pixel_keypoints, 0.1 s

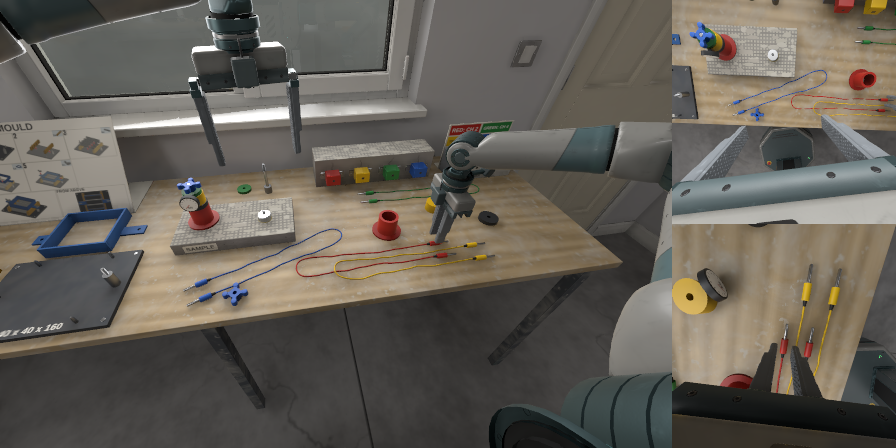R 287 30 777, 0 73 68, 16 67 -73, 24. L -142 -136 510, 0 74 68, 94 -23 25, 128. Base. Camera 592, 0 -73 -68

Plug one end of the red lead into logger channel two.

R607476524593515521599531522 L409286501 B500500500
